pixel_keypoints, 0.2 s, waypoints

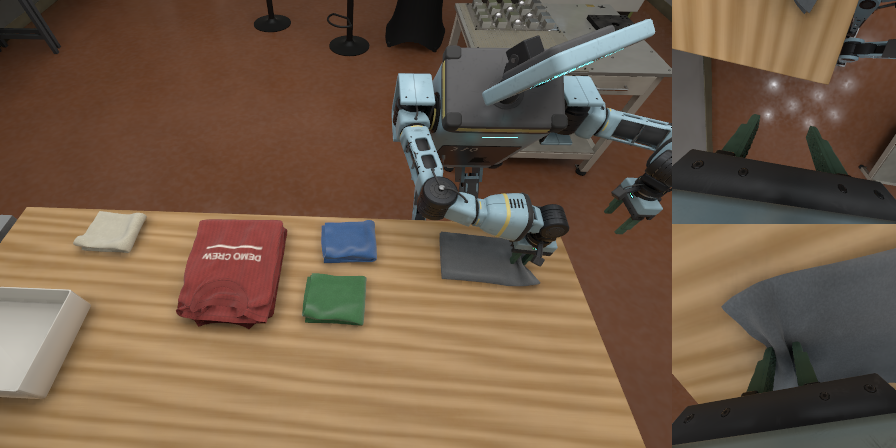R 581 115 1105, 0 59 81, -99 -10 7, 24. L 818 -11 1018, 0 60 80, 6 -80 60, 66. Base. Camera 981, -1 -59 -81

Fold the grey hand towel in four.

R696522502684553503673552502 L805452500 B500500500
